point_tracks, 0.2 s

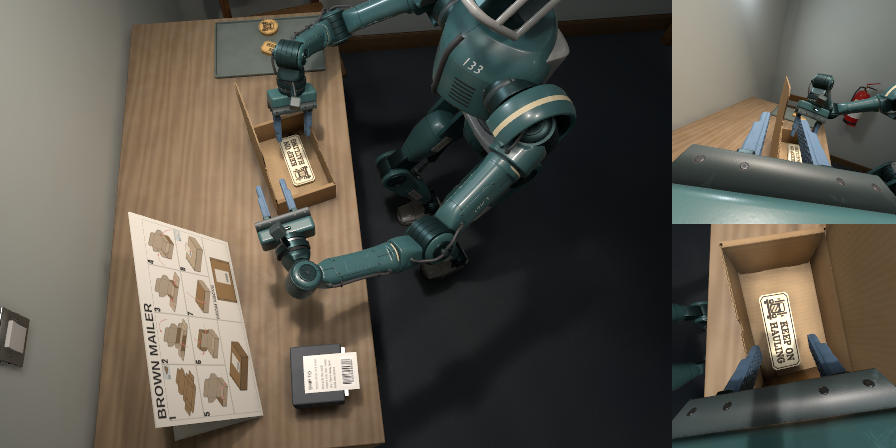R -108 -228 1337, -3 73 68, -92 24 -30, 64. L -133 -72 1096, -33 -86 39, 94 -30 14, 39. Base. Camera 2083, 0 -41 -91
0: (290.7, 89.3, 1.256)
1: (307.8, 129.3, 1.350)
2: (276.1, 135.7, 1.325)
10: (288.2, 238.7, 1.050)
11: (284.4, 184.0, 1.101)
12: (256.9, 192.4, 1.092)
base: (0.000, 0.000, 0.000)

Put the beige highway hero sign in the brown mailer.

0: (282.6, 72.8, 1.269)
1: (300.3, 111.7, 1.367)
2: (270.7, 120.8, 1.336)
10: (288.1, 238.7, 1.050)
11: (284.3, 184.0, 1.101)
12: (256.8, 192.4, 1.092)
